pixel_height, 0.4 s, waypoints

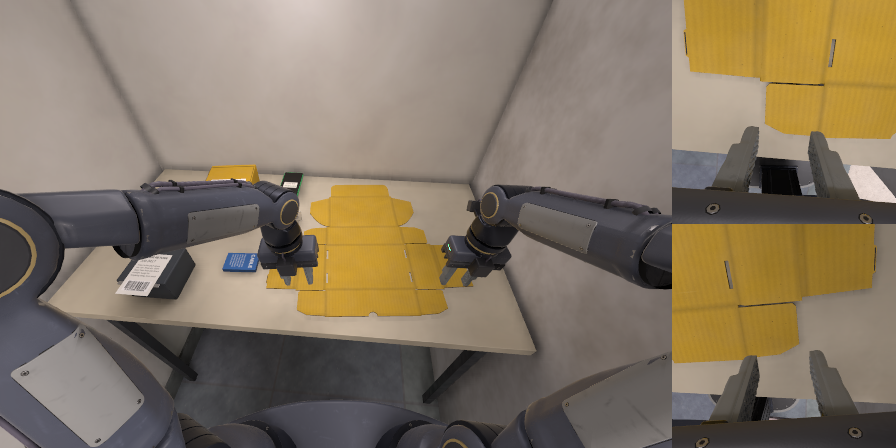R 266 528 337, -9 100 1, 100 9 -1, 40. L -84 528 339, 10 100 0, 100 -10 -1, 40. Base. Head 0 46. Camera 630, 0 72 69, 100 0 0

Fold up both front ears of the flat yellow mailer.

R442295025499498500500 L301296025499498500500 B500500500
